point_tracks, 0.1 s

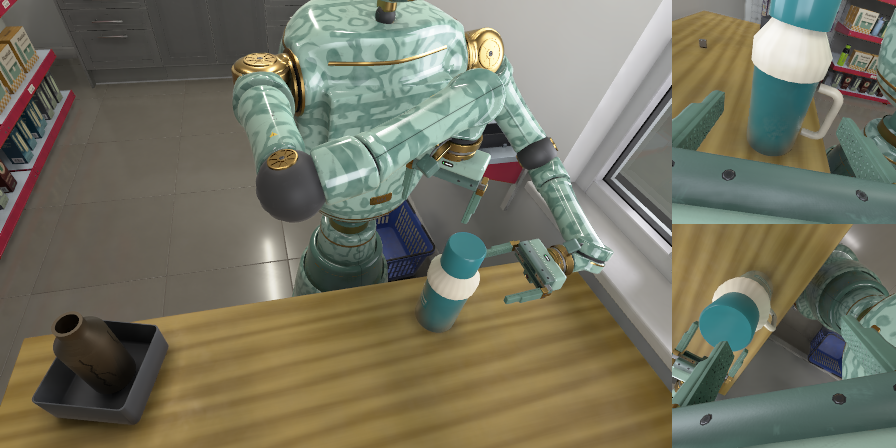R 184 -38 702, -6 68 73, -87 -39 30, 105. L 353 112 838, -97 23 -3, -19 -72 66, 110. Base. Camera 817, 5 -68 -73
0: (453.6, 148.5, 0.614)
1: (468.4, 215.6, 0.683)
2: (403.6, 189.8, 0.721)
10: (548.6, 261.8, 0.842)
11: (483.0, 251.4, 0.881)
12: (510.9, 299.8, 0.795)
base: (0.000, 0.000, 0.000)

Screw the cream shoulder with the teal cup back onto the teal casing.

0: (437.6, 138.7, 0.617)
1: (453.2, 206.6, 0.687)
2: (389.6, 180.8, 0.724)
10: (549.0, 261.8, 0.843)
11: (483.4, 251.2, 0.882)
12: (511.2, 299.6, 0.796)
